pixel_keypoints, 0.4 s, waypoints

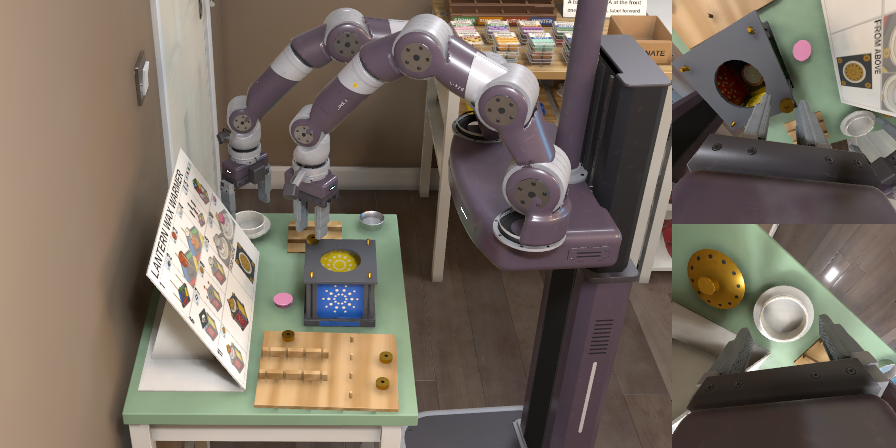R -195 -41 2093, -1 83 56, 68 -41 61, 92. L -48 7 1860, -1 83 56, -82 -32 47, 37. Base. Camera 1213, 1 -83 -56

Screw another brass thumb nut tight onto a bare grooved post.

R409400500 L470433484456510480485514490 B500500500
